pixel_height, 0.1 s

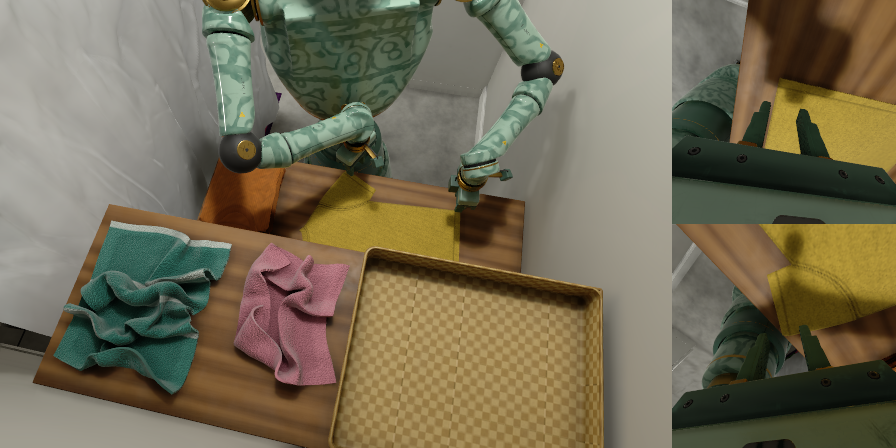R 25 1112 622, 0 100 0, -63 0 -78, 39. L 301 1111 508, 1 100 0, -13 0 -99, 34. Base. Camera 1202, -2 93 37, 100 3 0

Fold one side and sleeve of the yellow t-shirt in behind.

R355166085 L458201086500500500500 B500500500
